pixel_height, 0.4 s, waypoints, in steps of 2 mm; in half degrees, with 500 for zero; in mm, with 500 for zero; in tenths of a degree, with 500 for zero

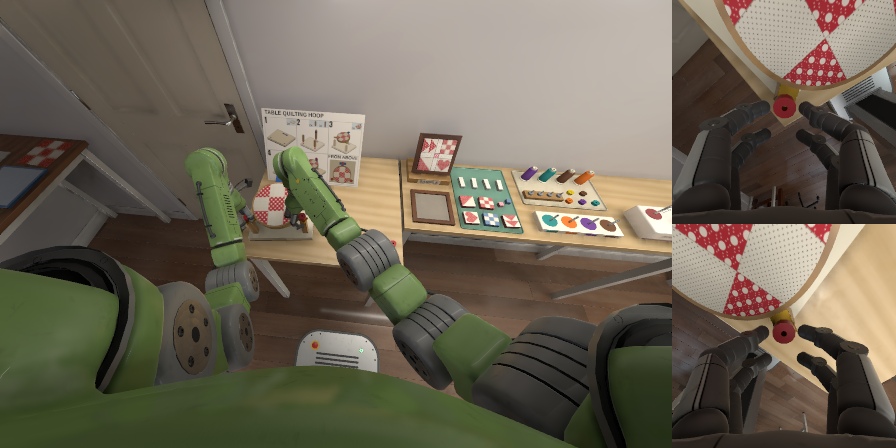R -109 665 415, 1 100 -2, 80 0 60, 31, tips 18 -24 147, 18 23 147, -18 23 147, -18 -23 146. L -327 665 414, 0 100 -1, 73 0 -68, 31, tips 18 24 147, 18 -24 147, -18 -23 146, -18 23 146. Base. Camera 1655, 0 86 51, 100 0 0

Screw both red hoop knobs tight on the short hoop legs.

R304218495500500500499t500500500i500500500m500500500r500500500 L241218495500492500501t500500500i500500500m500500500r500500500 B500500500
